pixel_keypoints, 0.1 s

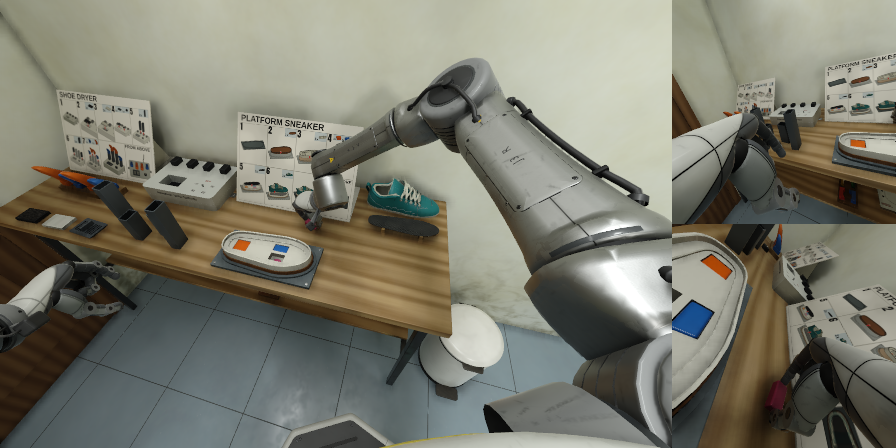R -83 -9 845, 12 52 85, -78 -48 40, 23, tips 14 22 134, 16 75 135, 7 47 77, -11 43 68. L -437 130 509, 26 33 91, 46 79 -41, 31, tips 13 -18 134, 16 -84 135, 7 -47 80, -11 -43 71. Base. Camera 631, 0 -69 -73

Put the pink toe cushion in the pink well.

R463455465475492473468486466t501513498i502487497m500500497r500500497 L199586499280616497277578502t500500500i500500500m500500499r500499500 B500500500
